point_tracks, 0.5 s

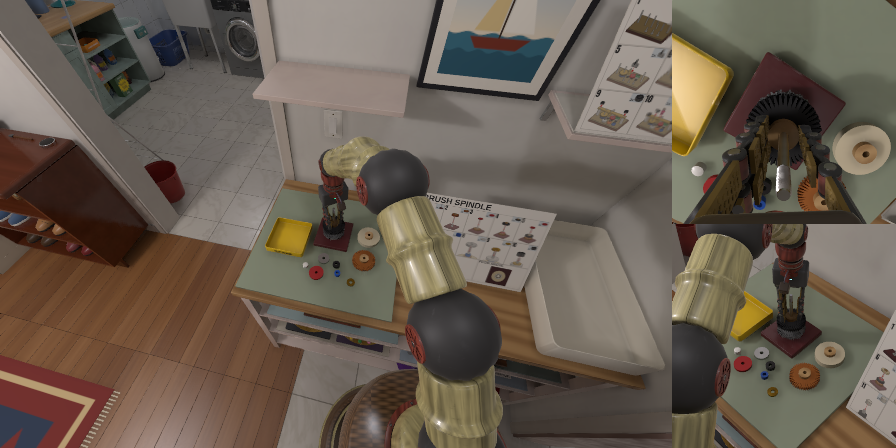R -8 -13 1049, 1 61 79, 93 -29 22, 31. Camera 1769, 0 -60 -80
0: (332.6, 197.8, 0.954)
1: (326.6, 221.5, 1.043)
2: (339.3, 217.6, 1.054)

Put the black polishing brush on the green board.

0: (332.5, 183.6, 0.900)
1: (327.4, 209.4, 0.990)
2: (338.3, 206.2, 0.999)
